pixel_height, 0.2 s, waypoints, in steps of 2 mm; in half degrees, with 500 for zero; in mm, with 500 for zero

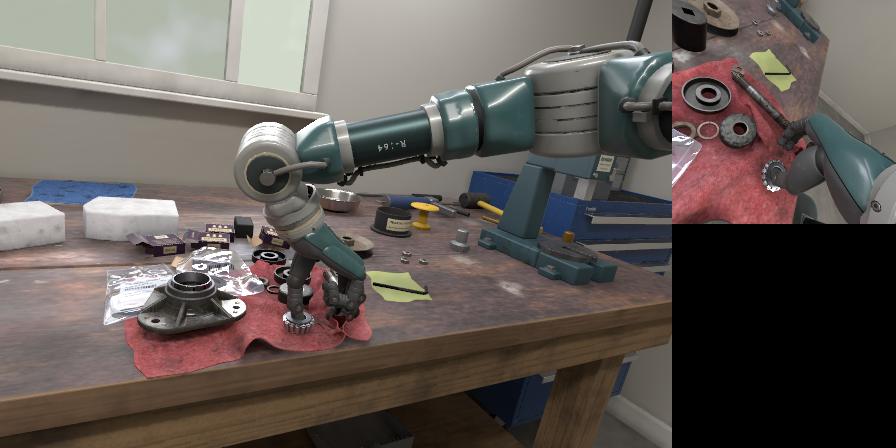R 15 270 527, -5 100 -2, 89 6 45, 36, tips 15 22 124, 23 73 125, 6 73 125, -10 40 66, -21 39 60. Camera 1147, 4 26 96, 99 -15 0

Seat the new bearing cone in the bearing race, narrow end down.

R314323432498500501513t500496500i501510501m500510502r500500499l500500500
